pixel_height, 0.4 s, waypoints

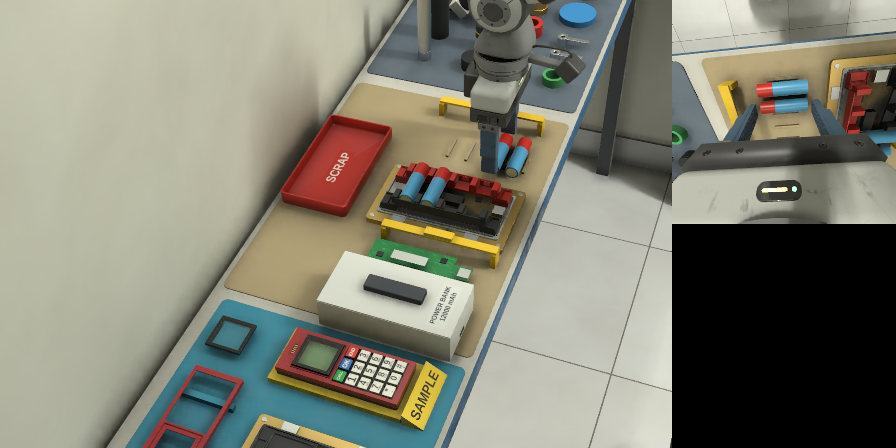R 153 871 1027, 1 100 -1, -40 -1 -92, 75. Camera 896, -5 70 71, 100 7 0

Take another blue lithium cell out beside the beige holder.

R484137054500500500500
